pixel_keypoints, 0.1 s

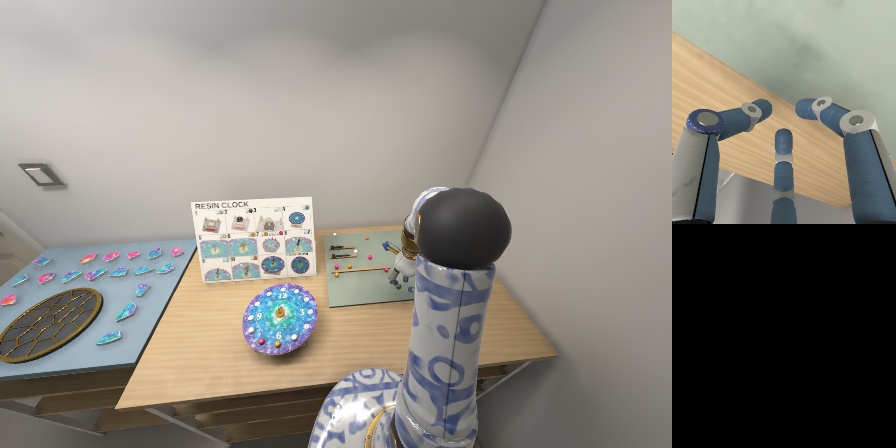R 228 198 736, 6 77 64, 98 -18 12, 26, tips 0 -21 147, 18 10 147, -18 10 147. Base. Camera 704, 0 -77 -64

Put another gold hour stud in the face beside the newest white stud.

R589549528576586526586583525t500501500i500500500m500500500 B500500500
